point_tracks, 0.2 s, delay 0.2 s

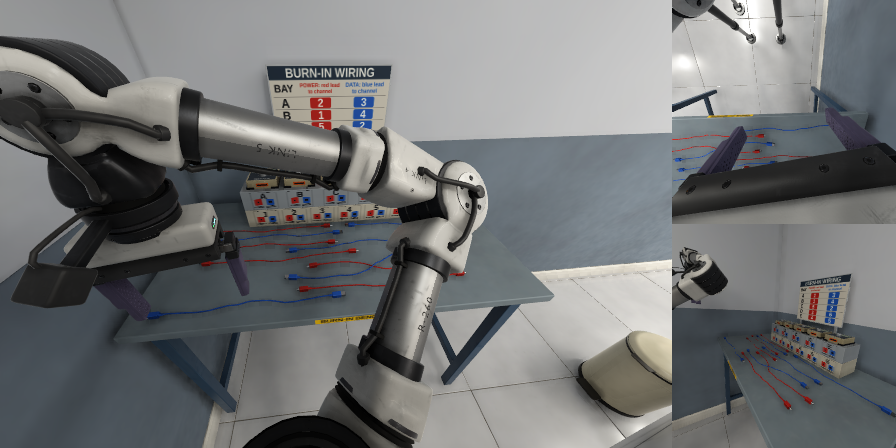R -183 93 289, 0 79 61, -96 18 -23, 110. Base. Head -17 38. Camera 562, 0 -79 -61
0: (144.7, 220.6, 0.216)
1: (245.9, 282.6, 0.304)
2: (134.3, 308.5, 0.274)
base: (0.000, 0.000, 0.000)
head: (-0.301, 0.656)

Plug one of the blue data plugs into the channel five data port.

0: (145.4, 220.4, 0.216)
1: (246.1, 282.5, 0.304)
2: (134.7, 308.3, 0.274)
base: (0.079, -0.054, -0.160)
